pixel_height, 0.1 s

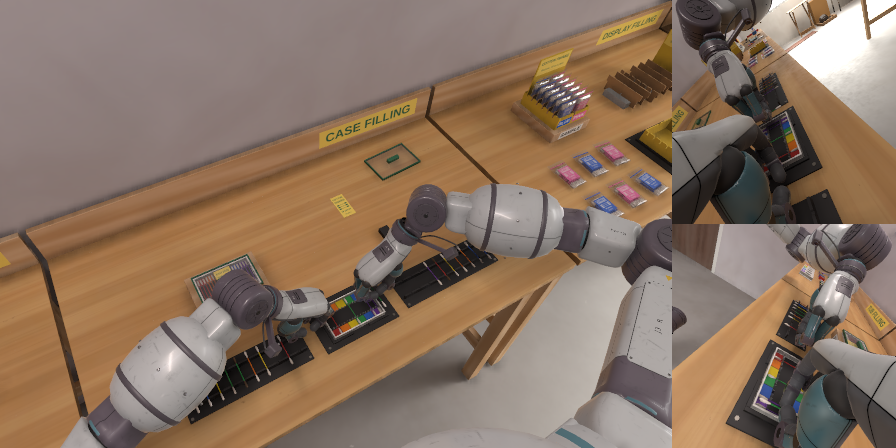R 124 990 576, 2 100 -2, -89 1 -45, 0, tips 24 50 133, 28 66 135, 9 55 84. L -29 991 481, 1 100 -1, -82 1 -58, 0, tips 24 -44 133, 27 -72 136, 9 -54 93. Base. Camera 1025, 3 79 62, 100 -3 0

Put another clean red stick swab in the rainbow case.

R361299032500500501500t501502499i500498499m500500500 L290339032499500500500t500500500i500500500m500500499 B500500500
